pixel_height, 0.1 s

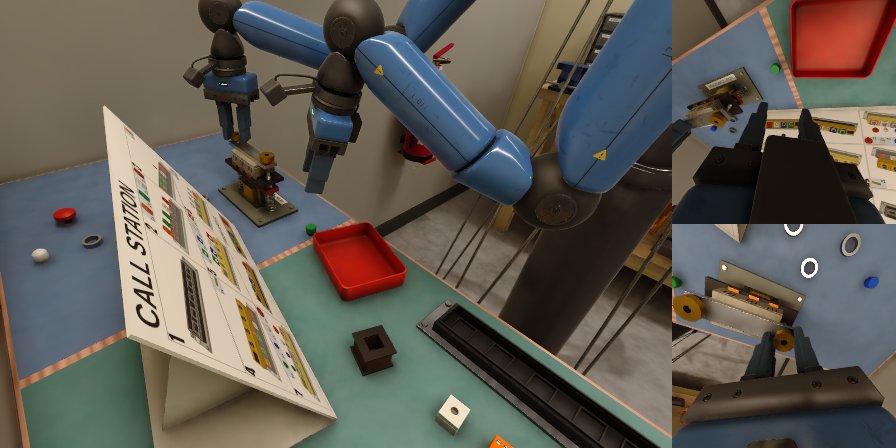R -195 300 708, 0 100 0, -96 0 29, 28. L -23 281 508, -22 97 9, 14 12 -98, 45. Base. Camera 440, 3 60 80, 100 -5 0

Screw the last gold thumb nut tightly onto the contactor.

R236133139500554500472 L312174158 B500500500
